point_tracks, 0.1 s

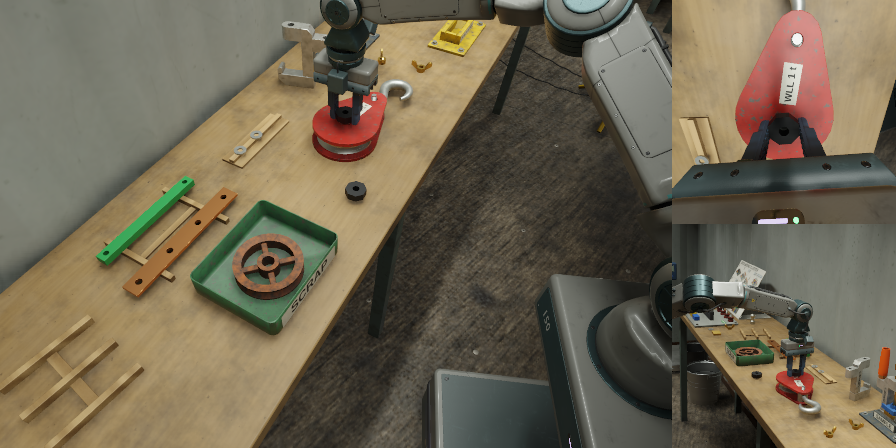R 18 -218 922, 0 63 78, 90 33 -28, 36. Camera 639, 1 -64 -77
0: (344.9, 58.9, 0.829)
1: (331.4, 109.8, 0.929)
2: (357.1, 117.3, 0.914)

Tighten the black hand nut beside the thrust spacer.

0: (345.6, 58.7, 0.827)
1: (341.4, 110.5, 0.926)
2: (347.3, 115.7, 0.916)
